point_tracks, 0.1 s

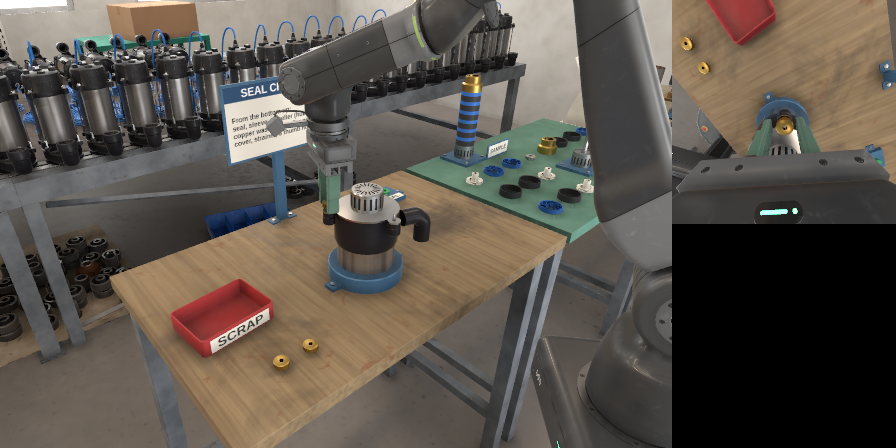R -12 -40 842, 0 87 49, -32 -46 83, 34. Camera 534, -1 -87 -49
0: (327.3, 134.9, 0.784)
1: (332.9, 206.7, 0.820)
2: (323.5, 194.0, 0.864)

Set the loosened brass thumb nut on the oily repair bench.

0: (326.9, 134.9, 0.784)
1: (324.9, 207.0, 0.819)
2: (330.7, 193.7, 0.865)
